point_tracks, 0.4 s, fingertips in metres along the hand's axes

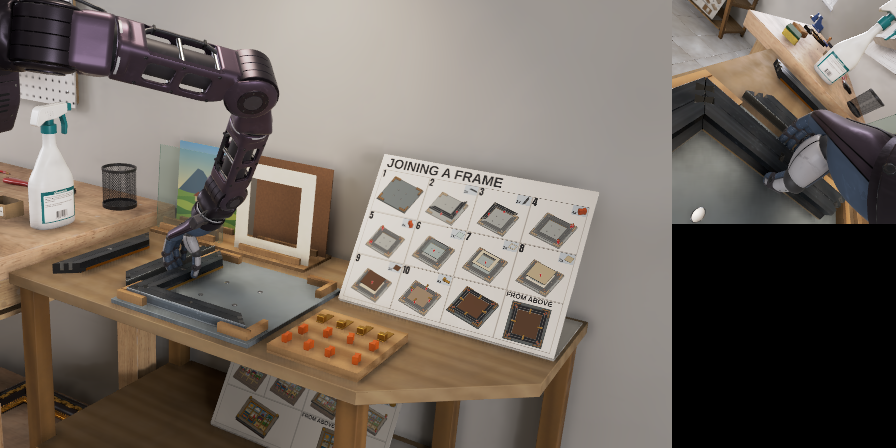R -300 89 1564, -4 96 29, -86 -18 48, 42, tips 12 12 104, 18 67 105, 4 67 105, -10 67 102, -23 68 92. Base. Camera 585, 6 -95 -29
0: (181.0, 209.7, 1.529)
1: (194.3, 271.9, 1.549)
2: (169.8, 265.3, 1.578)
3 thumb: (0.012, 0.012, 0.104)
4 index: (0.018, 0.067, 0.105)
5 middle: (0.004, 0.067, 0.105)
6 ring: (-0.010, 0.067, 0.102)
7 little: (-0.023, 0.068, 0.092)
base: (0.000, 0.000, 0.000)

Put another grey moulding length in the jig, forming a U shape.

0: (164.0, 188.6, 1.543)
1: (176.8, 250.6, 1.563)
2: (152.9, 244.2, 1.593)
5 middle: (0.004, 0.066, 0.105)
